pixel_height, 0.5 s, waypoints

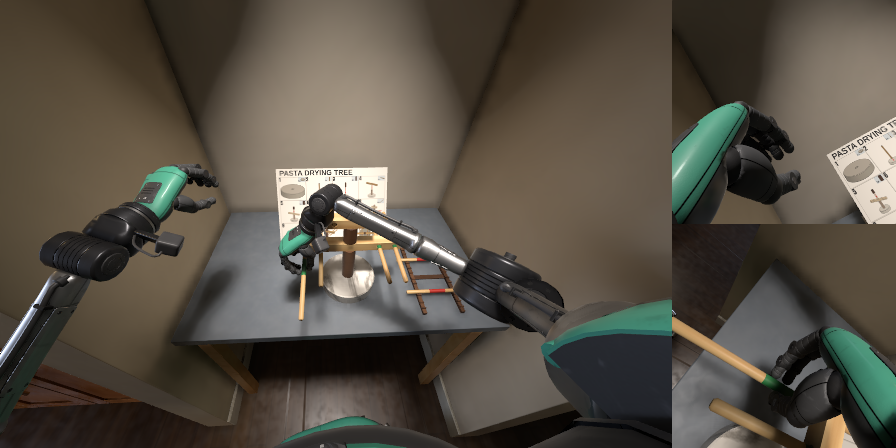R -84 482 364, 18 98 3, -98 18 -5, 13, tips 15 32 124, 24 60 125, 7 61 125, -10 43 56, -22 42 50. L -265 269 400, 20 63 75, -3 77 -63, 20, tips 15 -30 125, 21 -64 125, 4 -64 125, -12 -65 122, -28 -67 109. Base. Head -15 40. Camera 670, 0 67 74, 100 -1 0

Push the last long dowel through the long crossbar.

R302272187503500500505t500498500i500503500m500502500r500498508l501498505 L209191402500500500501t500501500i500499500m500500500l500500500 B500500500
